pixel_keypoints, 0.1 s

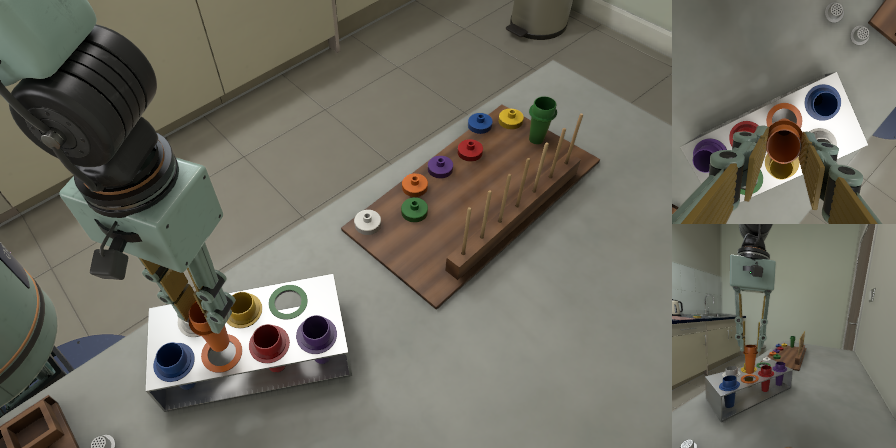R -170 104 738, 9 61 79, -91 -28 32, 37. Base. Camera 1633, -9 -61 -79

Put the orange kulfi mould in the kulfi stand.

R336544504383635504348615502 B500500500
